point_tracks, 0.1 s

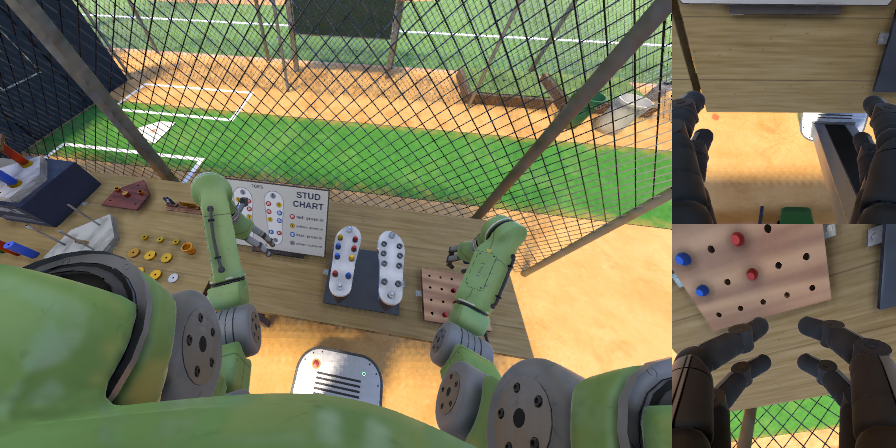R 435 140 789, 5 46 89, -91 -34 23, 24, tips 19 -20 147, 18 20 147, -18 20 146, -18 -20 147. L -281 67 715, 0 57 82, 98 15 -10, 126, tips 18 74 147, 18 -74 147, -18 -74 147, -18 74 147. Base. Camera 914, 0 -57 -83
0: (475.5, 250.9, 0.683)
1: (464.9, 265.2, 0.784)
2: (451.9, 260.5, 0.794)
3: (0.019, -0.020, 0.147)
4: (0.018, 0.020, 0.147)
5: (-0.018, 0.020, 0.146)
6: (-0.018, -0.020, 0.147)
10: (232.7, 222.8, 0.616)
11: (268.7, 247.7, 0.707)
12: (225.4, 240.6, 0.722)
13: (0.018, 0.074, 0.147)
14: (0.018, -0.074, 0.147)
15: (-0.018, -0.074, 0.147)
16: (-0.018, 0.074, 0.147)
base: (0.000, 0.000, 0.000)

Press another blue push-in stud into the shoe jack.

0: (487.7, 259.7, 0.697)
1: (475.4, 272.2, 0.799)
2: (462.8, 267.7, 0.808)
4: (0.018, 0.020, 0.146)
5: (-0.018, 0.020, 0.147)
6: (-0.018, -0.020, 0.146)
10: (232.7, 222.8, 0.616)
11: (268.7, 247.7, 0.708)
12: (225.4, 240.5, 0.722)
